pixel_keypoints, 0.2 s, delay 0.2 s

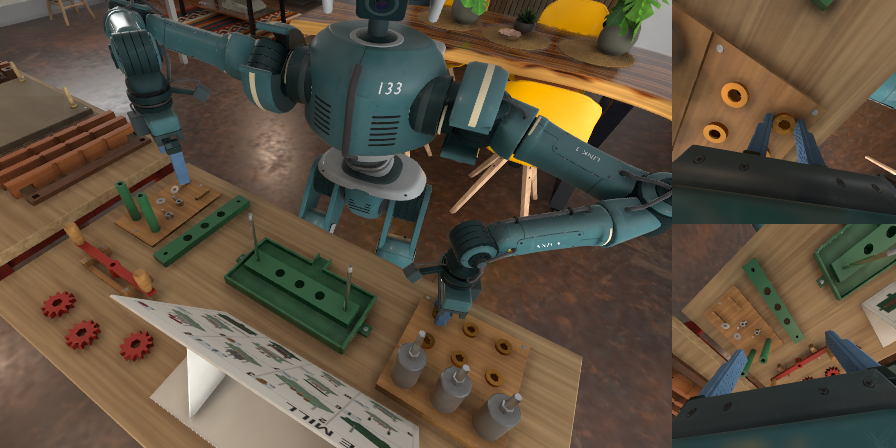R -324 -124 725, -4 70 72, 56 61 -56, 110. L 212 177 737, -4 70 72, 19 -70 69, 31. Base. Camera 1475, 5 -70 -72

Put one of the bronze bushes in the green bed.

L620575497603621483603634512 B500500500
